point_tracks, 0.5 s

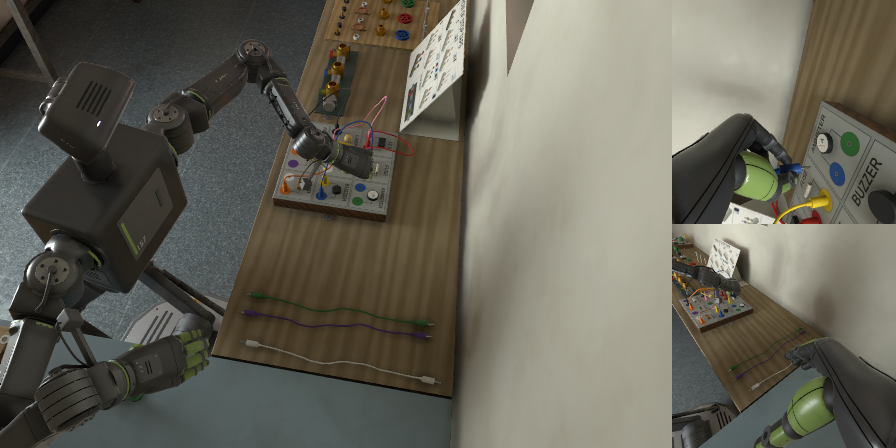R -291 211 911, -19 13 97, 94 -27 22, 96, tips 15 -12 123, 21 106 124, 4 106 125, -13 107 122, -28 104 102. L 81 -142 1497, 31 5 95, -88 -35 31, 2, tips 15 -34 125, 16 -58 126, 7 -44 64, -10 -42 57, -22 -41 52. Base. Camera 1247, 2 -59 -81
0: (154.0, 355.2, 0.794)
1: (129.1, 358.4, 0.899)
2: (197.8, 336.4, 0.924)
3: (0.015, -0.012, 0.123)
4: (0.021, 0.106, 0.124)
5: (0.004, 0.106, 0.125)
6: (-0.013, 0.107, 0.122)
7: (-0.028, 0.104, 0.102)
10: (351.8, 165.4, 1.383)
11: (360.5, 170.8, 1.500)
12: (367.5, 173.3, 1.493)
13: (0.015, -0.034, 0.125)
14: (0.016, -0.058, 0.126)
15: (0.007, -0.044, 0.064)
16: (-0.010, -0.042, 0.057)
17: (-0.022, -0.041, 0.052)
base: (0.000, 0.000, 0.000)

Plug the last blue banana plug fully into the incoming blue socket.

0: (153.8, 354.8, 0.795)
1: (128.9, 358.1, 0.899)
2: (197.6, 336.1, 0.924)
10: (339.9, 175.0, 1.419)
11: (356.9, 176.5, 1.529)
12: (362.6, 179.7, 1.520)
13: (0.016, -0.044, 0.122)
14: (0.017, -0.047, 0.123)
17: (-0.021, -0.041, 0.052)
